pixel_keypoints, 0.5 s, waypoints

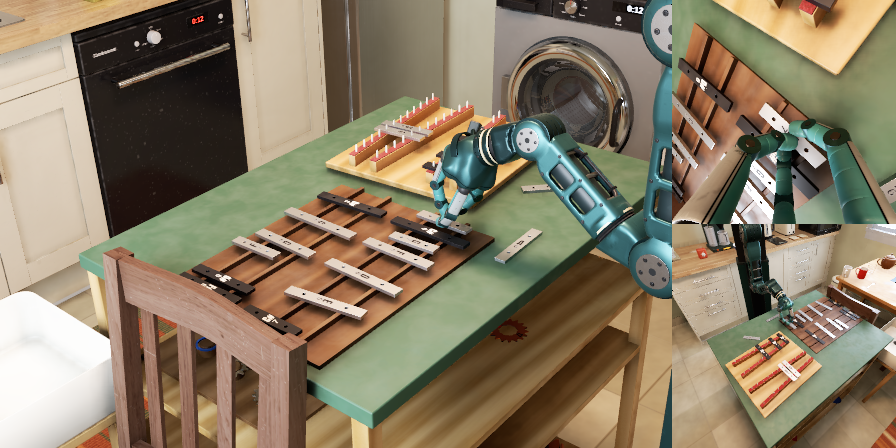R 182 -19 1592, -31 67 67, 74 62 -27, 11, tips 0 9 143, 13 8 153, -14 8 152. Base. Camera 802, -5 -87 -48

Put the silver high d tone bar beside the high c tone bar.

R632376497597446497609460498t500500500i474485482m525485483 B500500500
